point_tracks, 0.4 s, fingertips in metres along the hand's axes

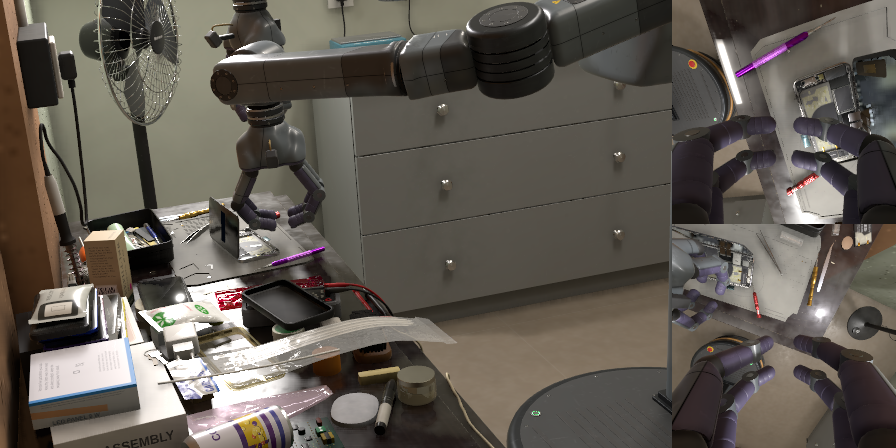R -133 -202 1839, 8 95 32, -63 -20 75, 24, tips 22 -22 176, 22 22 176, -22 22 176, -22 -22 176. L -87 4 1706, 13 93 34, -99 15 -1, 18, tips 22 19 156, 22 -18 156, -22 -18 156, -22 19 156. Camera 564, -8 -95 -32
0: (253.1, 42.3, 1.801)
1: (267.4, 111.2, 1.823)
2: (253.0, 108.3, 1.856)
3 thumb: (0.022, -0.022, 0.176)
4 index: (0.022, 0.022, 0.176)
5 middle: (-0.022, 0.022, 0.176)
6 ring: (-0.022, -0.022, 0.176)
10: (271.5, 156.0, 1.666)
11: (271.1, 226.9, 1.706)
12: (294.1, 223.5, 1.707)
13 thumb: (0.022, 0.019, 0.156)
14 index: (0.022, -0.018, 0.156)
15 middle: (-0.022, -0.018, 0.156)
16 ring: (-0.022, 0.019, 0.156)

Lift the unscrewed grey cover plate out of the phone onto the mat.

0: (253.1, 42.3, 1.801)
1: (267.4, 111.2, 1.822)
2: (252.9, 108.3, 1.856)
10: (270.4, 156.8, 1.665)
11: (274.1, 230.0, 1.693)
12: (289.6, 222.0, 1.719)
